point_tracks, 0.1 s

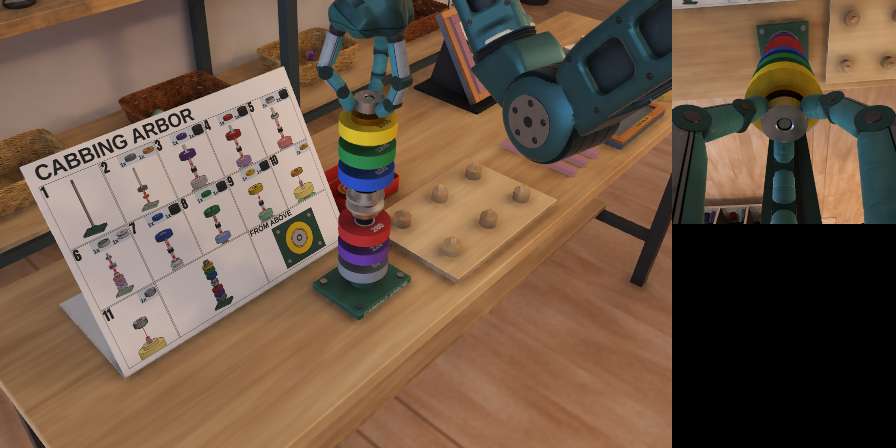R 41 -157 813, 0 79 61, 98 -11 15, 31, tips 0 -23 152, 21 12 151, -21 12 152. Base. Camera 694, 0 -79 -61
0: (370.9, 1.8, 0.740)
1: (347.5, 99.2, 0.810)
2: (387.6, 95.7, 0.817)
3: (0.000, -0.023, 0.152)
4: (0.021, 0.012, 0.151)
5: (-0.021, 0.012, 0.152)
base: (0.000, 0.000, 0.000)

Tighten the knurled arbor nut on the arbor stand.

0: (371.7, 1.0, 0.739)
1: (353.2, 97.5, 0.811)
2: (381.9, 96.0, 0.815)
3: (0.000, 0.000, 0.140)
4: (-0.008, -0.004, 0.133)
5: (0.008, -0.005, 0.133)
